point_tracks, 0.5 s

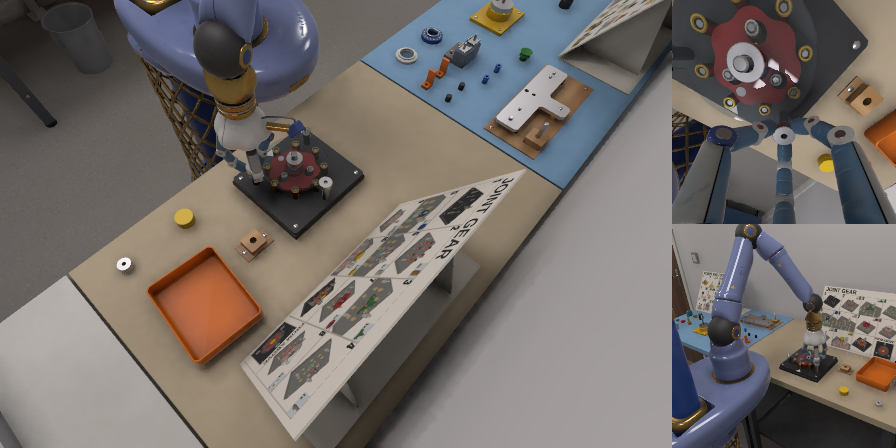R -158 -108 726, -4 49 87, -59 69 -41, 20, tips 0 -18 145, 16 8 146, -15 9 146. Base. Camera 1517, 3 -47 -88
0: (239.8, 119.5, 0.622)
1: (258.1, 159.0, 0.734)
2: (243.6, 172.3, 0.718)
3: (0.000, -0.018, 0.145)
4: (0.016, 0.008, 0.146)
5: (-0.015, 0.009, 0.146)
base: (0.000, 0.000, 0.000)

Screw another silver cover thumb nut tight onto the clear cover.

0: (239.4, 118.9, 0.621)
1: (257.0, 166.0, 0.725)
2: (243.7, 164.5, 0.726)
3: (0.000, -0.008, 0.141)
4: (0.000, 0.003, 0.138)
5: (-0.004, -0.001, 0.138)
